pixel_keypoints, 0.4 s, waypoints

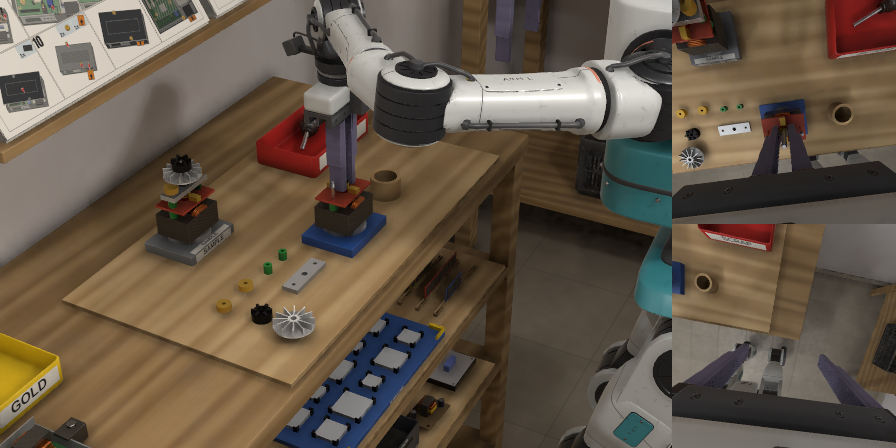R 303 -309 1863, 3 84 54, 46 -49 74, 128. L 10 -68 1682, 3 84 54, 50 -48 72, 16. Base. Camera 955, -3 -84 -54

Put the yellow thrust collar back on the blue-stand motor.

R684129500 L504325500513422502498442498 B500500500
